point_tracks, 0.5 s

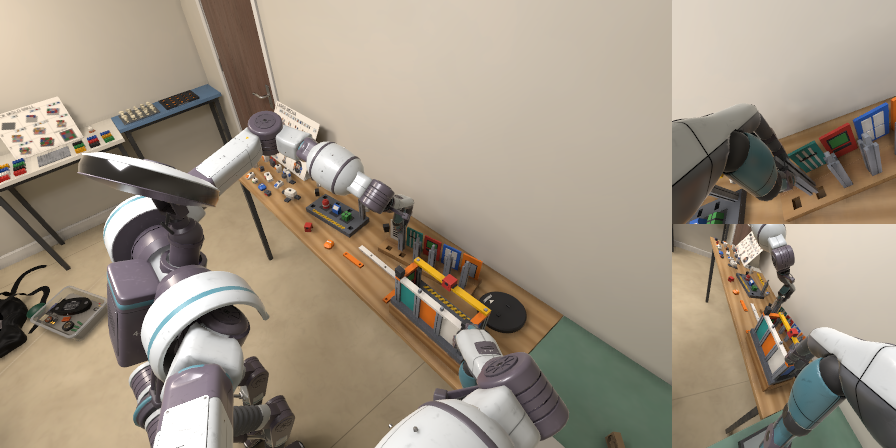R 260 304 694, 11 72 68, 13 -69 71, 119, tips 21 -14 152, 30 130 154, 6 130 154. L 238 6 1259, 13 69 71, -60 62 -50, 3, tips 22 -41 153, 24 -75 155, 8 -54 84. Camera 1065, -11 -72 -68
0: (475.3, 346.5, 0.612)
1: (470.6, 413.0, 0.644)
2: (460.8, 342.7, 0.743)
3: (0.021, -0.014, 0.152)
4: (0.030, 0.130, 0.154)
5: (0.006, 0.130, 0.154)
10: (401.1, 200.2, 1.174)
11: (399.3, 226.8, 1.253)
12: (402.5, 222.7, 1.264)
13: (0.022, -0.041, 0.153)
14: (0.024, -0.075, 0.155)
15: (0.008, -0.054, 0.084)

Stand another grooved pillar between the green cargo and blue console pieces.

0: (475.0, 346.4, 0.612)
1: (470.3, 412.9, 0.645)
2: (460.5, 342.6, 0.743)
5: (0.006, 0.130, 0.155)
10: (382.8, 173.7, 1.193)
11: (382.1, 201.4, 1.272)
12: (385.1, 198.2, 1.282)
13: (0.023, -0.052, 0.150)
14: (0.026, -0.065, 0.152)
15: (0.008, -0.055, 0.080)
